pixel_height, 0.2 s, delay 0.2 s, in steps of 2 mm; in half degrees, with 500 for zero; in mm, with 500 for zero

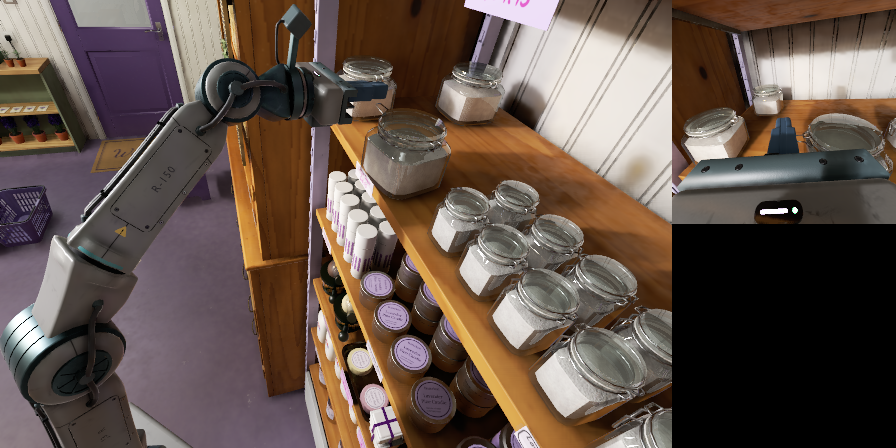R 78 195 519, 88 9 46, 46 0 -89, 0. Camera 1926, 5 67 74, 100 -7 0

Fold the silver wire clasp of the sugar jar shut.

R374109850496510504500
